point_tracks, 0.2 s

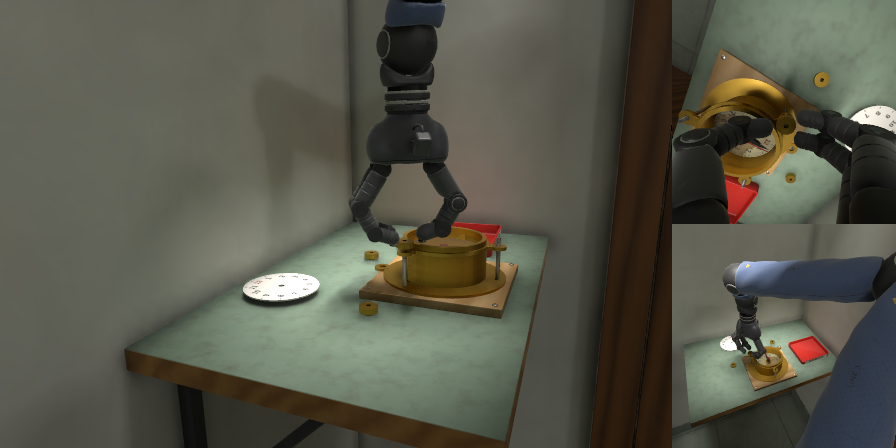R 101 23 712, 3 97 24, -100 4 -5, 26, tips 0 -25 159, 15 24 160, -15 23 160. Base. Camera 279, -3 -97 -23
0: (406.1, 154.4, 0.684)
1: (422.0, 238.4, 0.713)
2: (389.9, 239.9, 0.711)
3: (0.000, -0.025, 0.159)
4: (0.015, 0.024, 0.160)
5: (-0.015, 0.023, 0.160)
base: (0.000, 0.000, 0.000)

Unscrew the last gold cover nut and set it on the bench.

0: (405.8, 155.9, 0.684)
1: (421.6, 241.8, 0.704)
2: (390.2, 239.4, 0.721)
5: (-0.015, 0.024, 0.160)
